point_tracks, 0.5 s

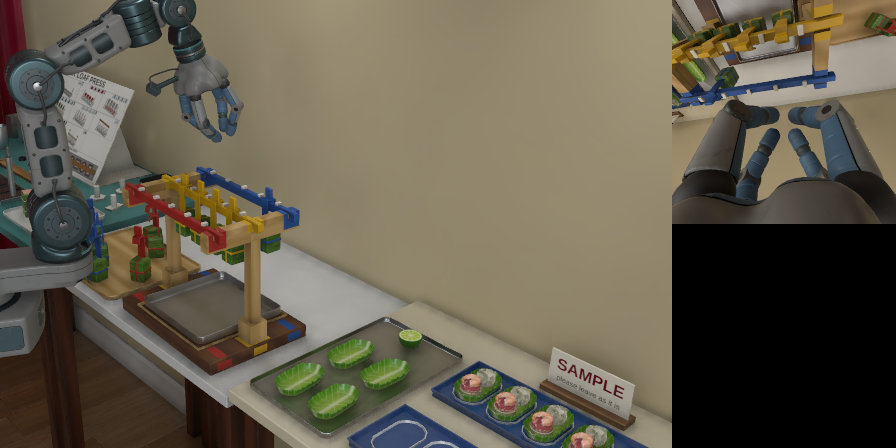R -238 -193 1684, 26 83 50, 22 -56 80, 24, tips 0 -21 157, 21 0 157, 0 21 157, -21 0 158. Base. Camera 879, 3 -92 -39
0: (198.2, 74.7, 1.623)
1: (214.8, 133.5, 1.666)
2: (221.8, 123.5, 1.701)
3: (0.000, -0.021, 0.157)
4: (0.021, 0.000, 0.157)
5: (0.000, 0.021, 0.157)
6: (-0.021, 0.000, 0.158)
base: (0.000, 0.000, 0.000)

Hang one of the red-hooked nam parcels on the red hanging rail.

0: (157.9, 83.1, 1.726)
1: (175.4, 136.5, 1.780)
2: (184.8, 125.1, 1.811)
4: (0.020, 0.000, 0.157)
